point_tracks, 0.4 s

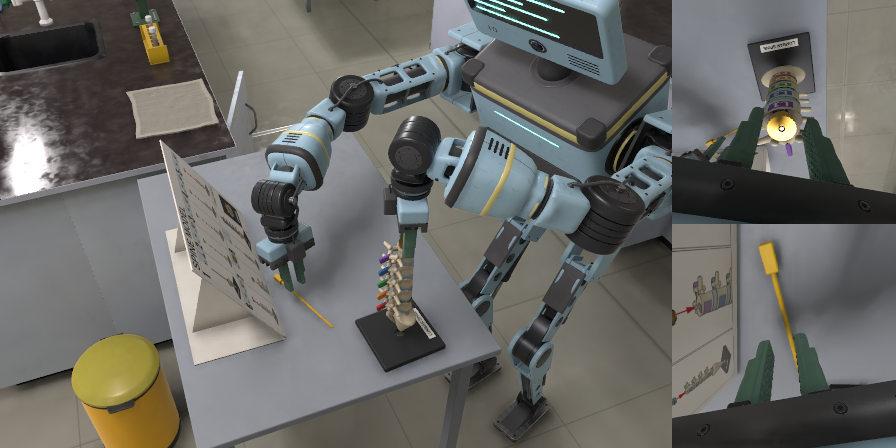R -88 122 1353, 15 83 54, 75 -45 48, 22. L 126 31 1125, 2 74 68, 2 68 -74, 39. Base. Camera 1057, -2 -74 -67
0: (282.6, 234.3, 1.288)
1: (286.0, 285.3, 1.343)
2: (301.3, 275.5, 1.363)
10: (410.3, 188.3, 1.044)
11: (407.7, 252.6, 1.103)
12: (404.5, 229.3, 1.147)
base: (0.000, 0.000, 0.000)

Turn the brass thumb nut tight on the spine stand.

0: (282.7, 234.5, 1.288)
1: (286.1, 285.4, 1.343)
2: (301.4, 275.6, 1.363)
10: (410.8, 187.5, 1.043)
11: (420.0, 247.6, 1.110)
12: (393.1, 232.4, 1.139)
